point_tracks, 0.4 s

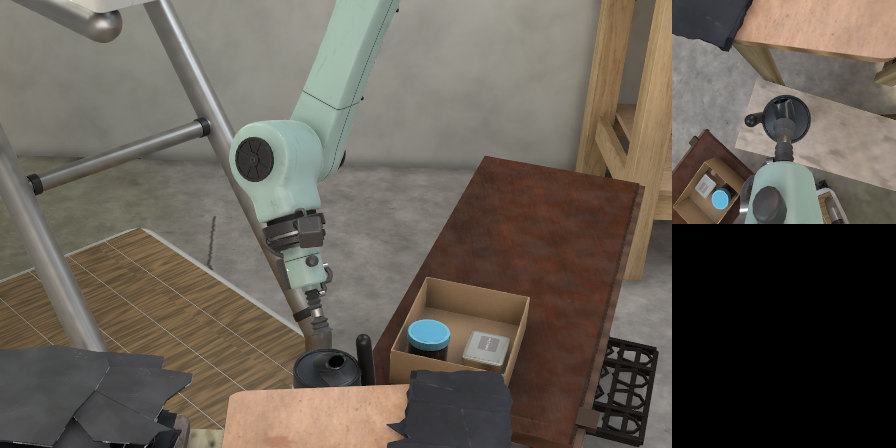R -15 118 1107, 26 96 -4, -88 22 -43, 0. Camera 909, 2 -86 -50
0: (292.7, 225.2, 1.111)
1: (329.5, 329.2, 1.111)
2: (313.3, 334.1, 1.103)

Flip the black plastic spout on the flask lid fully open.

0: (298.7, 241.4, 1.110)
1: (334.8, 345.7, 1.111)
2: (318.6, 350.7, 1.102)
